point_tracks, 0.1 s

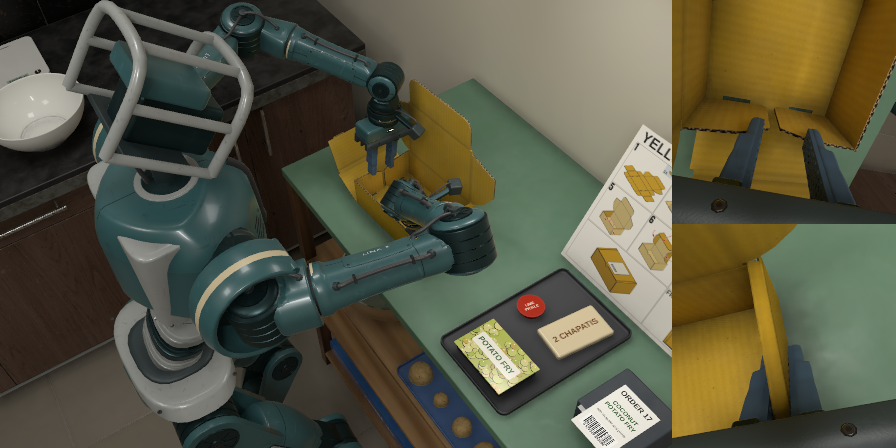R 228 21 1586, 53 31 79, 55 58 -60, 10. L 96 -126 1665, -1 72 69, -83 38 -40, 35. Base. Camera 1243, -10 -66 -74
0: (421.5, 214.6, 1.491)
1: (443.0, 229.0, 1.595)
2: (452.4, 237.6, 1.577)
10: (382.8, 117.8, 1.583)
11: (369.4, 168.3, 1.654)
12: (390.4, 159.4, 1.676)
base: (0.000, 0.000, 0.000)

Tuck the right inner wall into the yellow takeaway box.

0: (423.1, 221.3, 1.506)
1: (443.8, 236.0, 1.610)
2: (452.5, 244.0, 1.593)
10: (383.5, 120.6, 1.590)
11: (369.3, 171.0, 1.660)
12: (390.5, 162.2, 1.683)
base: (0.000, 0.000, 0.001)
